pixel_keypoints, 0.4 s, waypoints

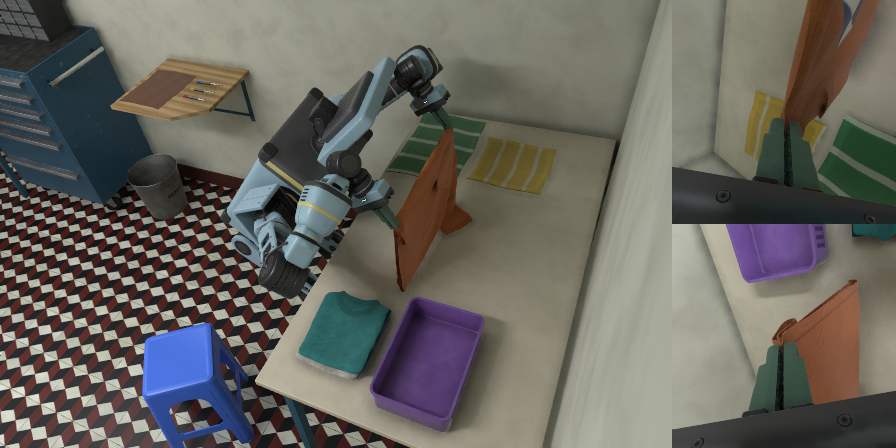R 148 -2 1454, 62 70 35, -65 21 73, 3. L 342 -304 1718, 62 70 35, -65 21 73, 3. Base. Camera 2118, -13 -70 -70

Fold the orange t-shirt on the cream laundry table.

R519455520542505532538506527 L579313518593362524596360528
